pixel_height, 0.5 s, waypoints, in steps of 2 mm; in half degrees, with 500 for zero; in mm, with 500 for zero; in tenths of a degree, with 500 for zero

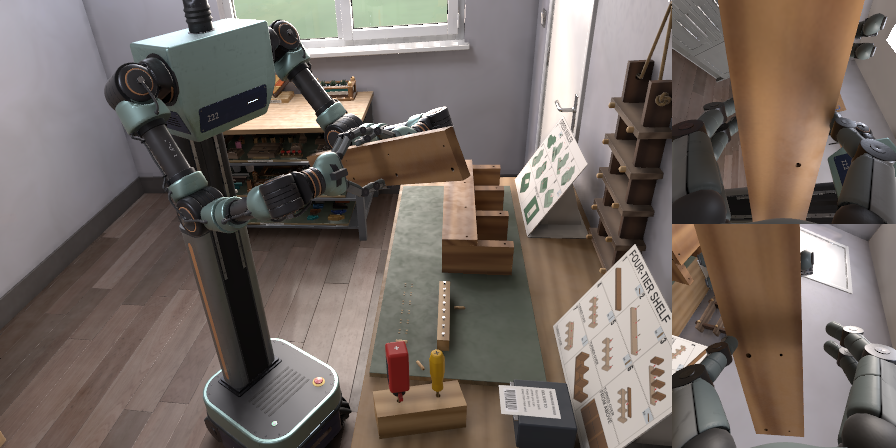R 30 457 1046, 77 0 64, -22 -94 27, 98, tips 0 -61 145, 12 53 147, -12 54 146. L 31 510 1127, -78 11 -62, -32 -92 23, 93, tips 0 56 146, 12 -54 147, -12 -54 147. Base. Camera 1784, -5 51 86, 100 10 0

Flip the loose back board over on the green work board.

R351165663493505501528t500489500i500518500m500518500 L386176584518507456485t500460494i500533497m500534497 B500500500
